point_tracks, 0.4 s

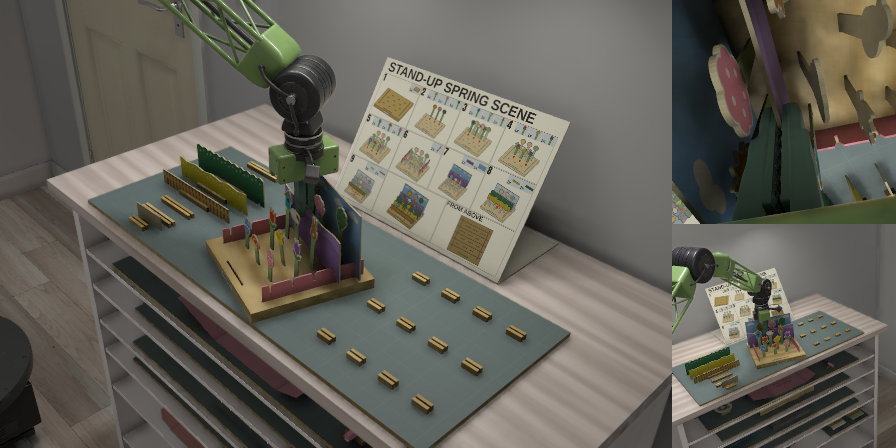R -56 -13 1368, -1 85 53, -90 23 -38, 2. Base. Camera 806, 1 -85 -53
0: (302.9, 155.0, 1.304)
1: (309.1, 214.2, 1.372)
2: (298.0, 216.9, 1.363)
base: (0.000, 0.000, 0.000)

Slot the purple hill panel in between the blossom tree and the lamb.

0: (302.8, 157.6, 1.307)
1: (308.7, 216.7, 1.374)
2: (298.4, 219.2, 1.366)
